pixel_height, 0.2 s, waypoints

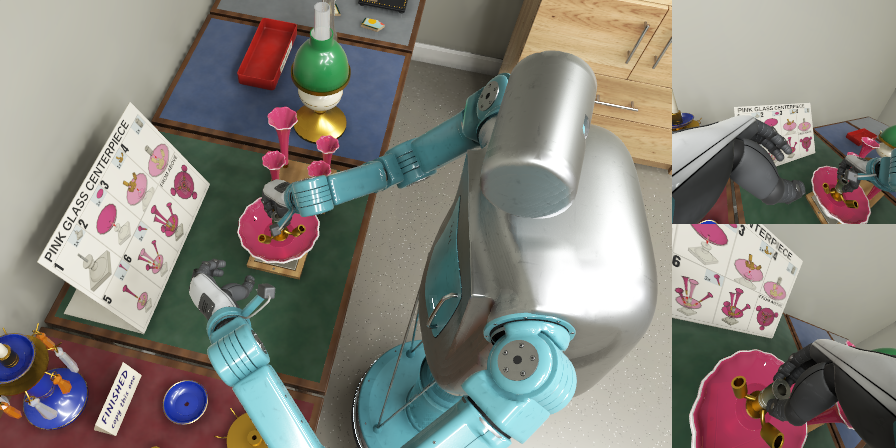R -86 1157 739, -4 100 -2, -55 -1 83, 22, tips 15 27 124, 24 64 125, 6 63 125. L -144 961 493, 29 65 70, 92 0 -38, 40, tips 15 -19 125, 24 -74 126, 6 -75 125. Base. Camera 1308, 3 85 53, 100 -4 0

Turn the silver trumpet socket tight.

R277217150500503499486t501500500i500499500 L232274346500500500499t500500500i500500500m500500500 B500500500
